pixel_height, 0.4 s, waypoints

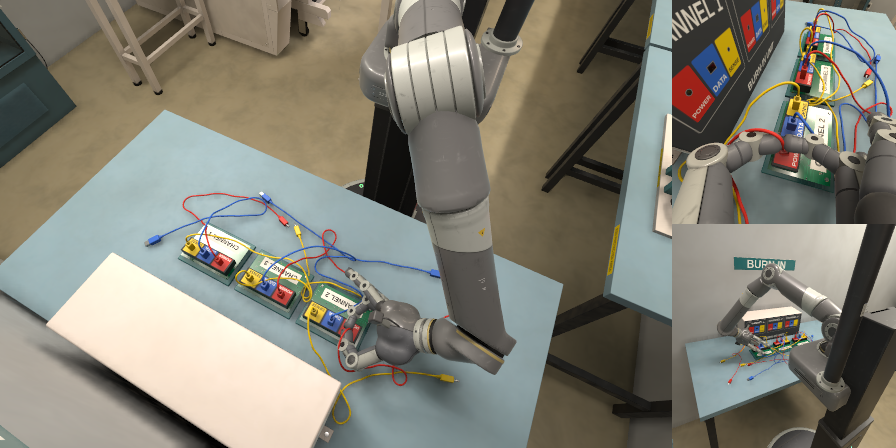R 27 761 175, -75 63 21, 27 0 96, 0, tips 0 -13 156, 30 111 167, 0 8 156, -30 110 168. Base. Camera 839, 1 87 49, 100 -1 0

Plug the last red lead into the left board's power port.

R343328075500500501526t500486503i500513489m500512504r500515489 B500500500
